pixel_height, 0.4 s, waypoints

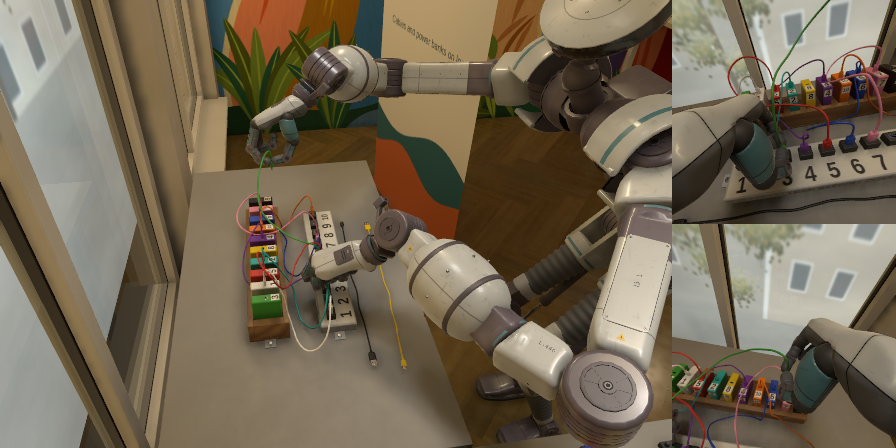R -154 639 1046, -6 92 -38, -100 -6 1, 0, tips 22 46 133, 28 66 137, 9 55 79. L -23 830 849, -17 93 33, 95 6 31, 0, tips 24 -46 133, 27 -68 136, 9 -56 79. Base. Camera 880, 0 61 79, 100 0 0

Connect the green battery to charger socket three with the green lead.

R269164241t506524485i505477483m500500500 L324284039500502500501t505476486i506523482m500500500 B500500500
